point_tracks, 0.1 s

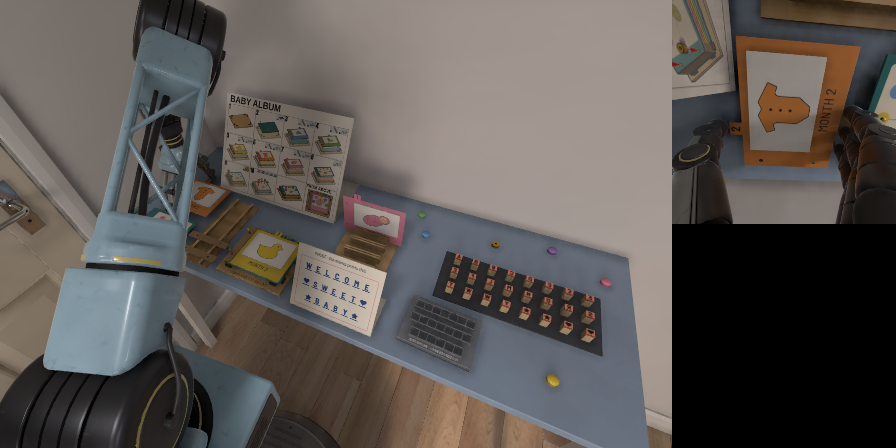R -458 -108 1109, 4 70 71, -41 66 -63, 152, tips 0 -89 176, 30 87 179, 0 87 178, -30 87 178. Base. Camera 1540, -4 -68 -73
0: (179.5, 158.4, 1.023)
1: (210.0, 174.1, 1.163)
2: (173.9, 206.3, 1.055)
3: (0.000, -0.089, 0.176)
4: (0.030, 0.087, 0.179)
5: (0.000, 0.087, 0.178)
6: (-0.030, 0.087, 0.178)
base: (0.000, 0.000, 0.000)

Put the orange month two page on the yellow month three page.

0: (179.5, 158.4, 1.023)
1: (208.6, 175.4, 1.158)
2: (175.7, 204.8, 1.059)
3: (0.000, -0.080, 0.176)
4: (0.030, 0.079, 0.179)
5: (0.000, 0.080, 0.178)
6: (-0.030, 0.080, 0.178)
